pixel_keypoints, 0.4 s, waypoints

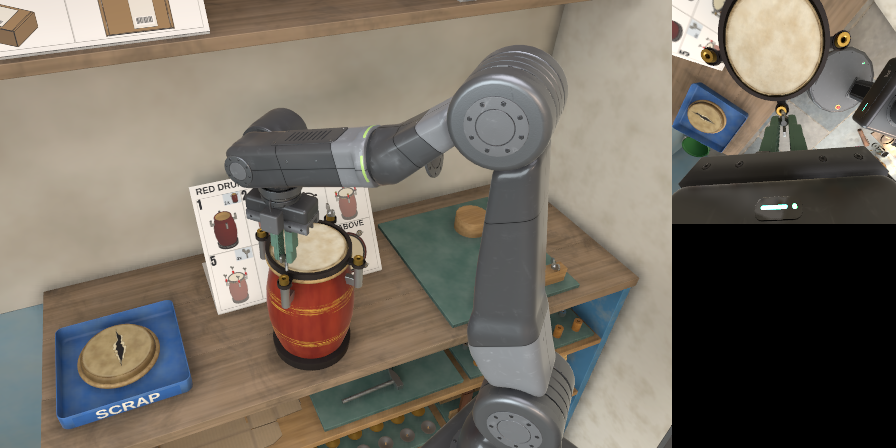R -87 50 962, 0 79 62, 91 25 -32, 12. Base. Camera 967, 0 -79 -62

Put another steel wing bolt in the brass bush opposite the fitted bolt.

R442459500440542497451547502 B500500500
